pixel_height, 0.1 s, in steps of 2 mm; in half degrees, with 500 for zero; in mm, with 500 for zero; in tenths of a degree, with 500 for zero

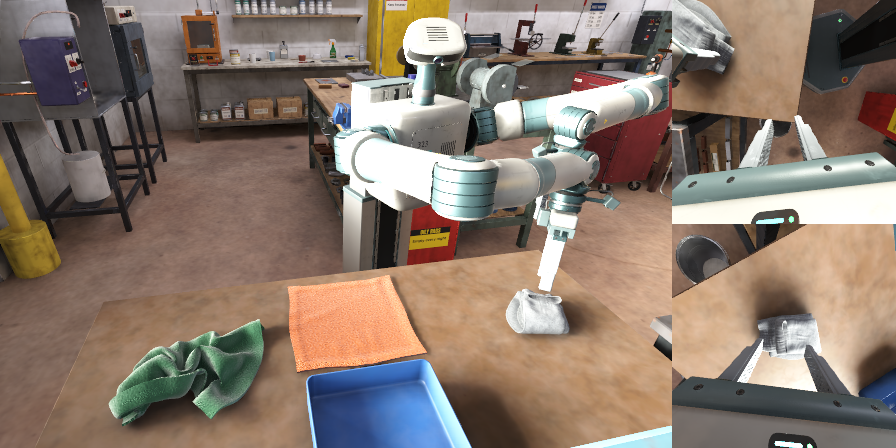R 483 553 740, -10 97 -21, -42 -23 -88, 77. L 571 507 947, 0 100 0, -45 0 89, 40. Base. Camera 1499, 0 49 87, 100 0 0

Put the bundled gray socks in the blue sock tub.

R544276474502500499500 L546217496 B500500500
